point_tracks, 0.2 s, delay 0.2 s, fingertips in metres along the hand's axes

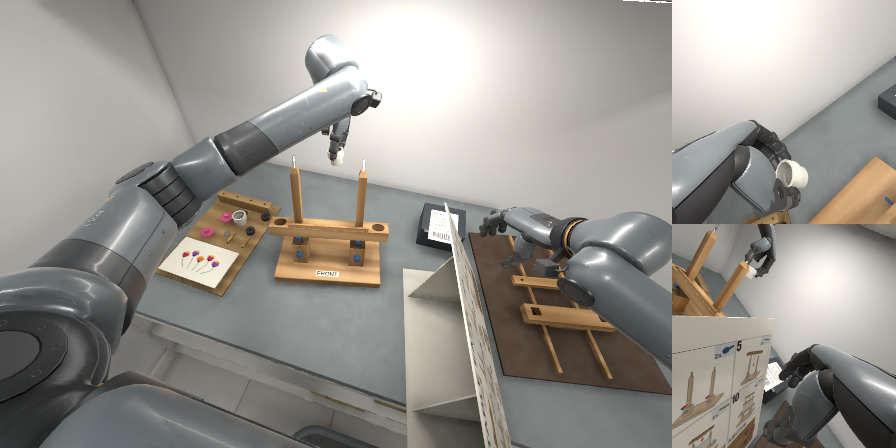R 330 45 582, -4 53 85, -21 -84 51, 56, tips 17 10 123, 27 82 124, 6 83 124, -16 83 121. L -1 -180 692, -14 78 61, -18 59 -79, 33, tips 17 -21 123, 26 -71 124, 6 -69 124, -14 -43 56. Base. Head 17 49. Camera 684, 0 -66 -75
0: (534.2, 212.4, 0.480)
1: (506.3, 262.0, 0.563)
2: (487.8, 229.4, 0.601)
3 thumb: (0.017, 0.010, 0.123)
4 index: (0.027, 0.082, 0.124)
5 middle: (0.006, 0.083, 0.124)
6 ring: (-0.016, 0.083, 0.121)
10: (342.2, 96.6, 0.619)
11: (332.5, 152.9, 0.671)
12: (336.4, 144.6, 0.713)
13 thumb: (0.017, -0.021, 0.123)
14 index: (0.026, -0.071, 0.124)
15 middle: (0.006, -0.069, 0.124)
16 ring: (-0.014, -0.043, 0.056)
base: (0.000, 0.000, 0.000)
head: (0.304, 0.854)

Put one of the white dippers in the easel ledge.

0: (534.3, 212.5, 0.480)
1: (506.3, 262.0, 0.563)
2: (487.7, 229.5, 0.601)
10: (390.8, 116.3, 0.621)
11: (372.6, 169.0, 0.674)
12: (373.2, 162.8, 0.705)
13 thumb: (0.018, -0.030, 0.122)
14 index: (0.026, -0.067, 0.123)
15 middle: (0.006, -0.065, 0.124)
16 ring: (-0.013, -0.042, 0.057)
head: (0.306, 0.853)
